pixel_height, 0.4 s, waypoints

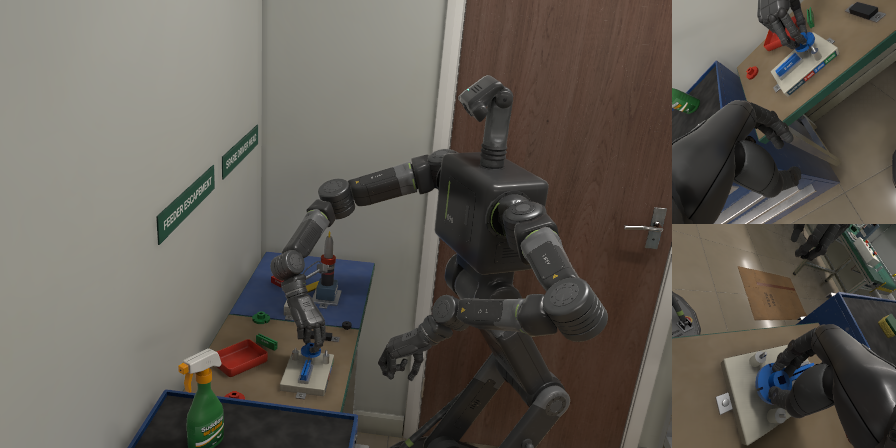R -20 984 1557, 1 100 0, 58 0 -82, 17, tips 15 29 124, 24 60 126, 6 62 125, -10 42 56, -22 42 51. L 201 948 1384, 0 100 1, 97 0 -22, 31, tips 15 -24 124, 24 -70 126, 7 -70 125, -10 -40 66, -22 -39 59. Base. Camera 1059, 2 38 93, 100 -5 0

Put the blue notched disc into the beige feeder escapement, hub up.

R311345069500500500485t502518495i498490497m500492497r500499501l500500500 L400373111500500500499t500501500i500499500m500501500r500500499l500500500 B500500500
